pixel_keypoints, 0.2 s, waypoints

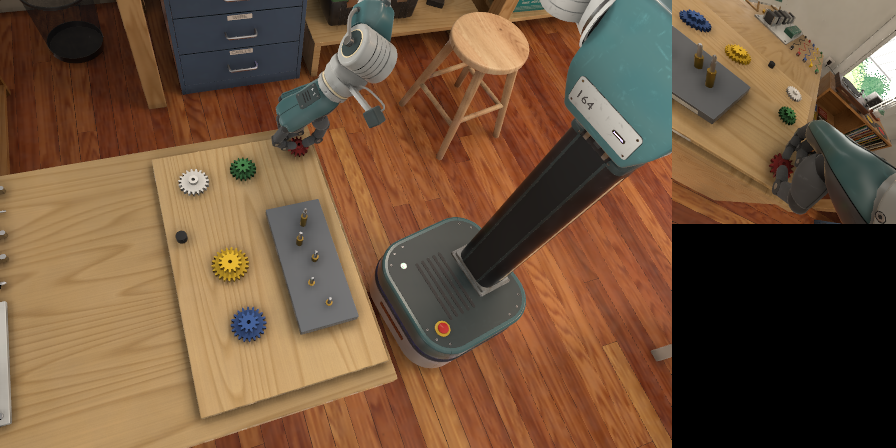R -71 -144 910, -13 44 89, -94 22 -25, 3, tips 18 33 106, 18 59 108, 6 43 65, -9 41 57, -21 40 52. Base. Camera 771, 14 -45 -88

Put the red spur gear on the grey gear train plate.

R469316467468381470459384472t500506497i501494497m500501498r499501499l500501499
